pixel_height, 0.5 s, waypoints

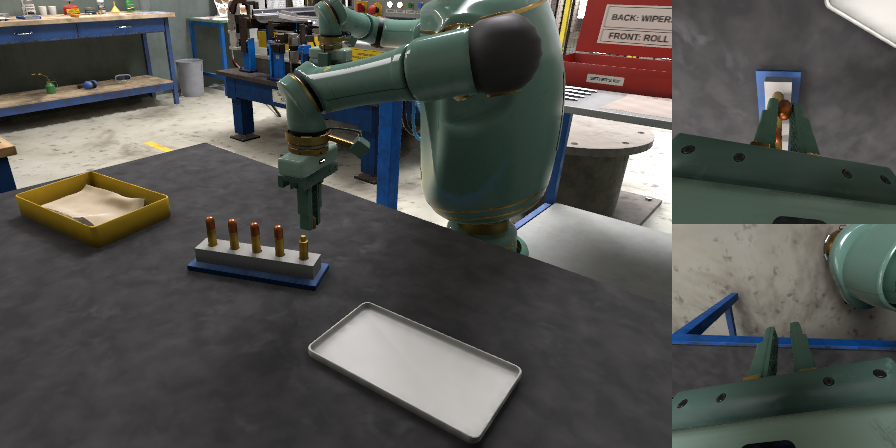R -16 292 1444, -1 100 0, 88 1 -48, 16. L -44 364 768, 0 100 -1, -47 -1 -88, 15. Base. Camera 486, 0 44 90, 100 0 0

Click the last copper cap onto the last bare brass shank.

R330092194 L302224105500500500485 B500500500
